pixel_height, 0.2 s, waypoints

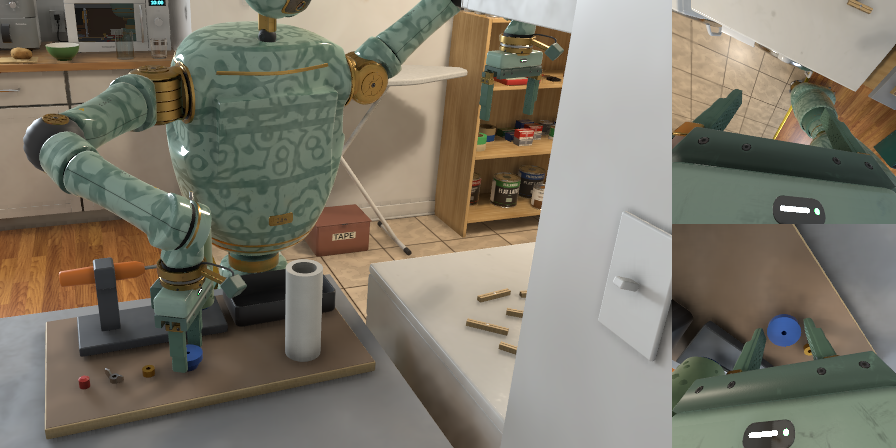R -203 590 847, 0 100 0, -14 0 -99, 54. L 364 330 1353, 0 100 0, -86 0 -51, 110. Base. Camera 635, 1 40 92, 100 -4 0

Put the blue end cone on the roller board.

R187351043500500500510 L506110305 B500500500
